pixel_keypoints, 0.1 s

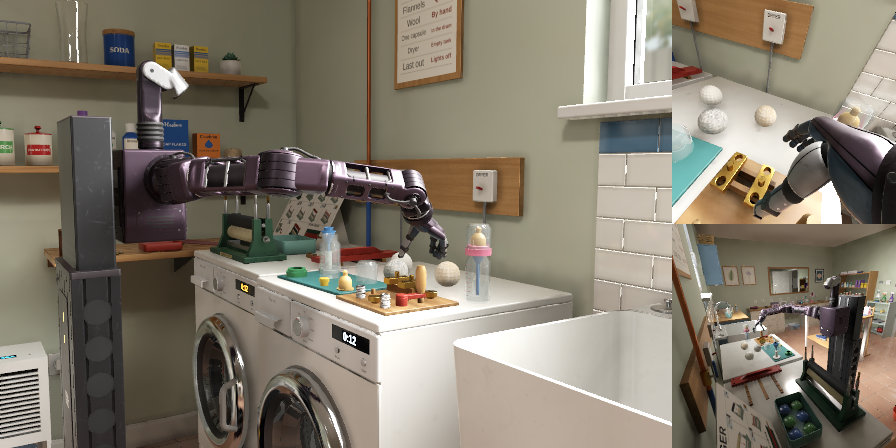R 188 64 1421, -23 84 49, 86 -5 50, 78, tips 13 -6 104, 18 84 105, 4 85 105, -10 85 102, -24 84 88. Base. Camera 1157, 0 -100 -9

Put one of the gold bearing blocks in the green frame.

R596496507563564508595558505t500500500i500499501m500501500r500499500l500500500 B500500500
